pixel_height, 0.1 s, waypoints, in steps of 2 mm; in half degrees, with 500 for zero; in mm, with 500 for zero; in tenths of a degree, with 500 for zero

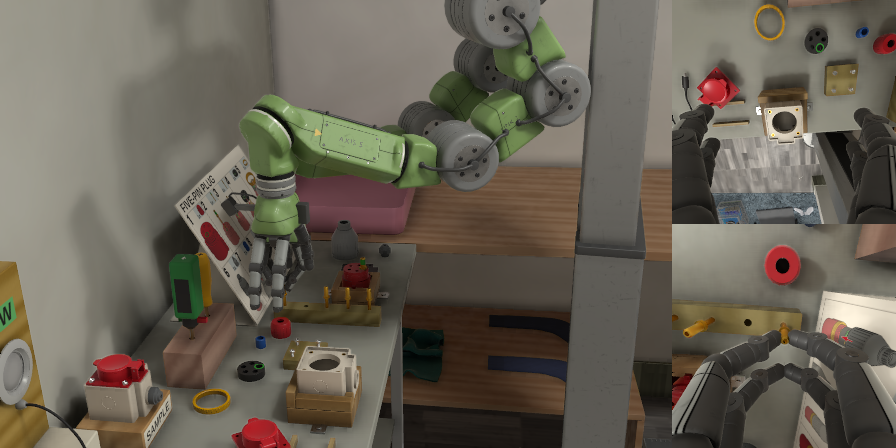R -131 727 1518, 0 100 0, -100 0 8, 4, tips 18 -9 147, 18 11 146, -18 6 146, -18 -6 146. L -107 575 1199, 0 100 0, 29 0 96, 126, tips 18 74 147, 18 -74 147, -18 -74 147, -18 74 147. Base. Camera 1582, -1 37 93, 100 4 0

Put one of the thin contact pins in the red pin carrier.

R284259450500500500496t500508497i500490496m500492496r500508496 L282280504500500500500 B500500500
